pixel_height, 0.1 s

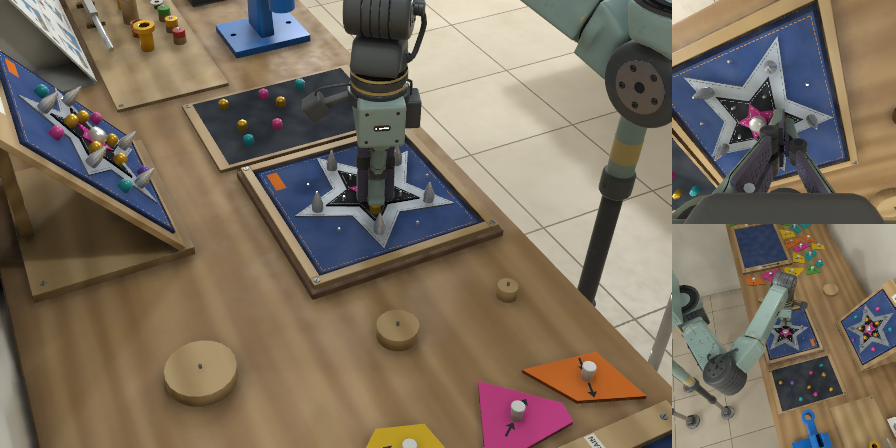R 38 640 807, -1 100 0, 7 0 -100, 0. Base. Camera 681, -1 65 76, 100 2 0

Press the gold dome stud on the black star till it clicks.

R375181055501500499521 B500500500
